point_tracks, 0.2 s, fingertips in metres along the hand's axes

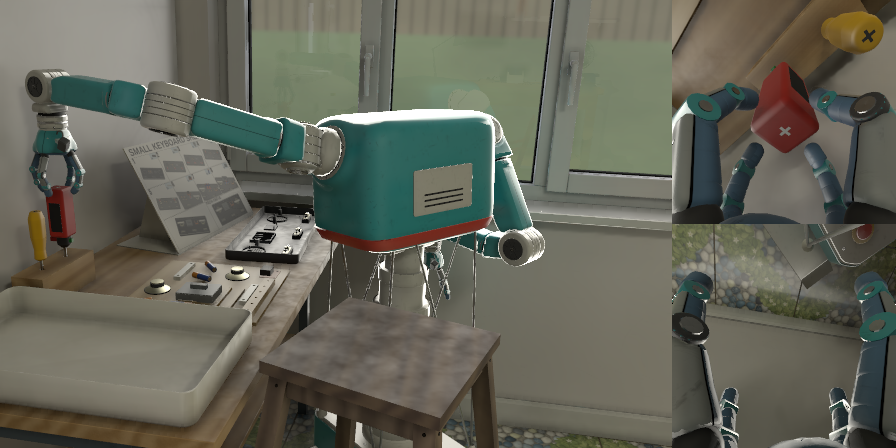R 277 197 1944, -3 97 25, -70 -20 68, 126, tips 0 -73 123, 72 0 123, 0 72 123, -72 0 123. L -594 -78 1379, -3 96 28, -18 27 -95, 56, tips 0 35 123, 35 0 123, 0 -35 123, -35 0 123. Base. Camera 1291, 3 -96 -29
0: (429.5, 250.4, 1.913)
1: (446.6, 295.1, 1.894)
2: (407.8, 282.0, 1.994)
3 thumb: (0.000, -0.073, 0.123)
4 index: (0.072, 0.000, 0.123)
5 middle: (0.000, 0.072, 0.123)
6 ring: (-0.072, 0.000, 0.123)
10: (52.5, 130.5, 1.345)
11: (46.9, 190.5, 1.343)
12: (67.9, 182.8, 1.415)
13 thumb: (0.000, 0.035, 0.123)
14 index: (0.035, 0.000, 0.123)
15 middle: (0.000, -0.035, 0.123)
16 ring: (-0.035, 0.000, 0.123)
base: (0.000, 0.000, 0.000)

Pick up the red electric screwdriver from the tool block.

0: (429.4, 250.4, 1.913)
1: (446.6, 295.1, 1.894)
2: (407.8, 282.0, 1.994)
10: (54.0, 145.8, 1.354)
11: (48.4, 205.4, 1.352)
12: (69.2, 196.9, 1.424)
